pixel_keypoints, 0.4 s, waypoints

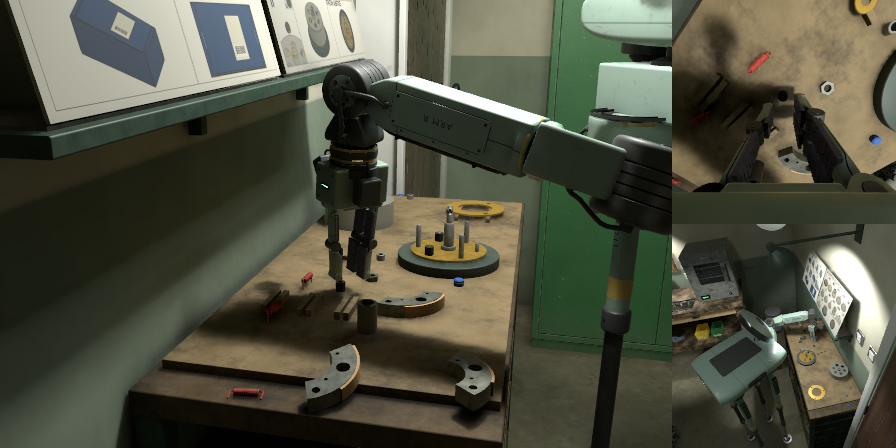R 16 56 1018, -5 93 35, 85 -15 51, 25. Camera 1244, -1 -96 -27

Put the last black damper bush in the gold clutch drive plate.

R514442500495568499522560500
